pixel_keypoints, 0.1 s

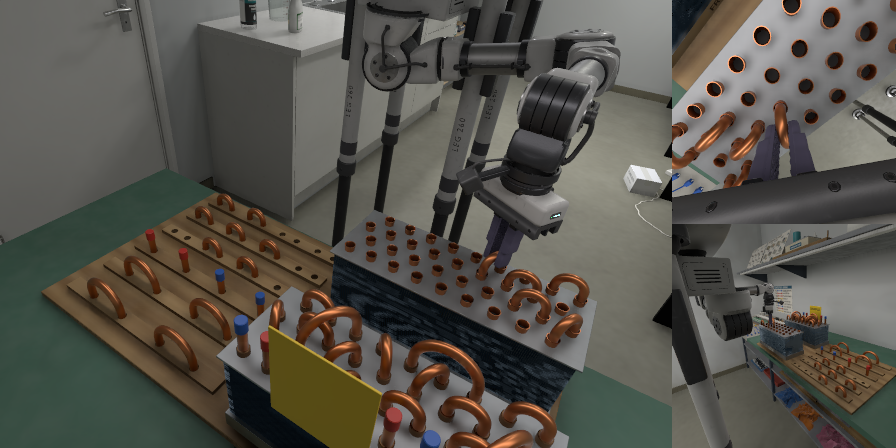R 236 45 632, -7 80 59, -46 -55 70, 12. Base. Camera 596, 7 -80 -59

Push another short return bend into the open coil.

R685442503664552509654539496 B500500500
